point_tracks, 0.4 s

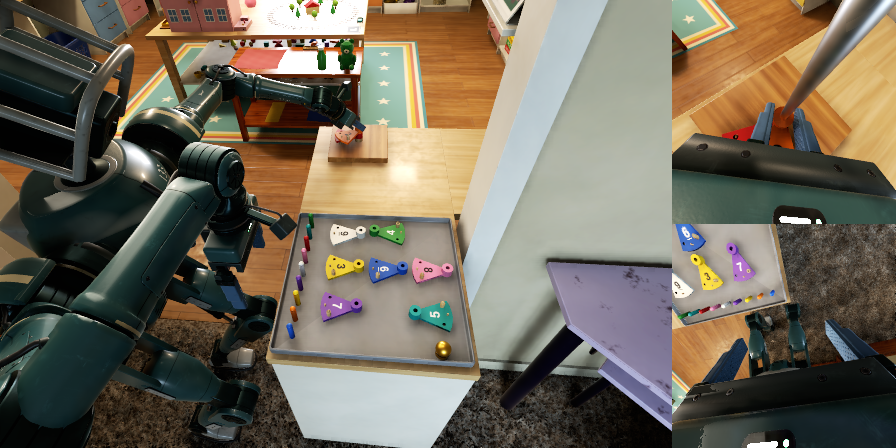R -142 76 596, 4 68 74, -9 74 -67, 110. L 81 -350 1289, 61 17 78, 57 59 -57, 27. Base. Camera 801, -4 -68 -74
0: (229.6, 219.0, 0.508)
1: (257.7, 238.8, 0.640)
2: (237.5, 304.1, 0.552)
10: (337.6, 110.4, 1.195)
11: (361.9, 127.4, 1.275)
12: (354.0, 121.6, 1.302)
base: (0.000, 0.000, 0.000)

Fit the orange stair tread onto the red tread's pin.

10: (337.6, 110.4, 1.195)
11: (363.1, 128.2, 1.271)
12: (352.8, 120.7, 1.306)
